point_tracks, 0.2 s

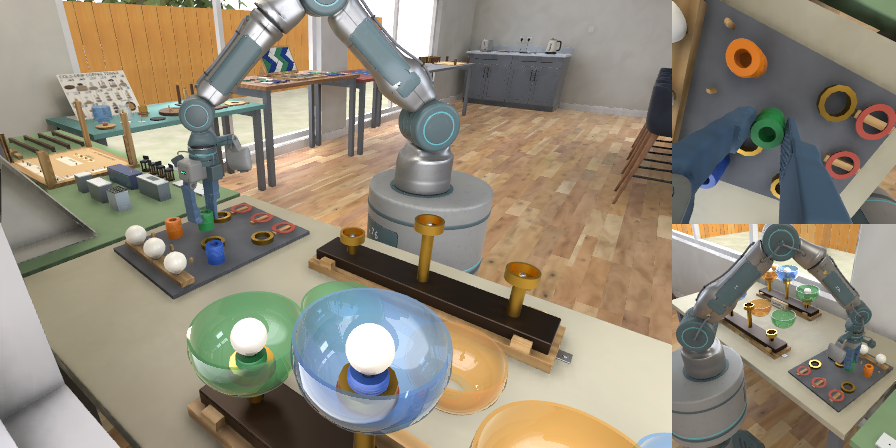R -315 -25 999, -2 90 44, 55 -35 76, 36. Base. Camera 484, 1 -90 -44
0: (203.7, 167.1, 0.947)
1: (200.6, 216.9, 0.978)
2: (218.2, 209.4, 1.020)
base: (0.000, 0.000, 0.000)

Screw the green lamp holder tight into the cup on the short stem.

0: (216.8, 160.0, 0.923)
1: (215.5, 211.0, 0.956)
2: (228.6, 204.2, 0.994)
